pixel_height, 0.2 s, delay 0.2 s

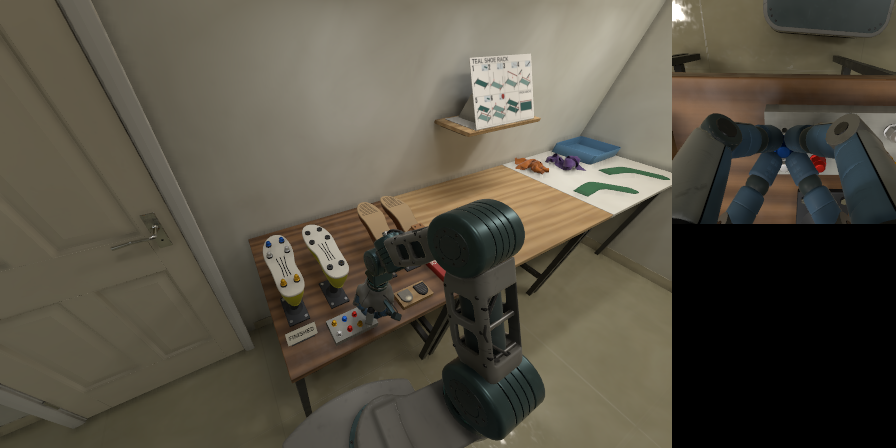R 115 728 425, 0 100 1, -95 -1 31, 11, tips 0 -14 156, 14 0 156, 0 15 156, -16 0 156. Base. Camera 794, 0 64 77, 100 0 0

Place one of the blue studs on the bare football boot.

R373299142521481508489t500506497i489500494m500487494r513500494 B500500500
